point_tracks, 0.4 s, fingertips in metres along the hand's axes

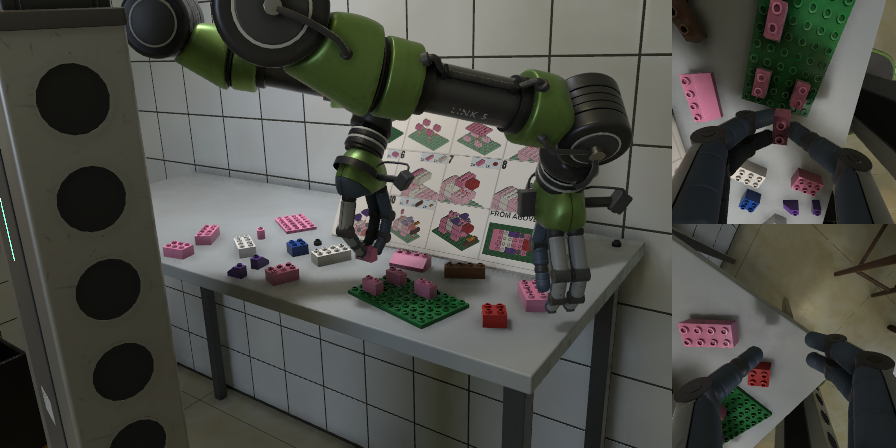R 272 83 776, 6 95 31, 4 31 -95, 42, tips 0 -30 146, 12 29 146, -12 29 147. L 45 35 944, 7 94 33, -66 29 -69, 9, tips 0 11 144, 12 -16 146, -12 -16 146. Base. Camera 1138, -6 -95 -31
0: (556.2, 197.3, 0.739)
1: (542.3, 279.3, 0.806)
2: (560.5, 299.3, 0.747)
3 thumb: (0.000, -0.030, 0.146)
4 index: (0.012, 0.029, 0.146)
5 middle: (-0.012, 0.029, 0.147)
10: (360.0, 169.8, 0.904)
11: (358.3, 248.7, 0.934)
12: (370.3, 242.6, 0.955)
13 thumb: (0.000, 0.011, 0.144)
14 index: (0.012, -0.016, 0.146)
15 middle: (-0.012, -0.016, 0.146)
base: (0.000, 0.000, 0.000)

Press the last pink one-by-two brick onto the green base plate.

0: (557.5, 197.4, 0.739)
1: (543.6, 279.4, 0.805)
2: (561.9, 299.4, 0.747)
3 thumb: (0.000, -0.030, 0.145)
4 index: (0.012, 0.028, 0.147)
5 middle: (-0.012, 0.030, 0.147)
10: (393.8, 195.5, 0.831)
11: (393.5, 278.2, 0.867)
12: (403.7, 273.6, 0.879)
13 thumb: (0.000, -0.011, 0.132)
14 index: (0.012, 0.002, 0.138)
15 middle: (-0.012, 0.002, 0.138)
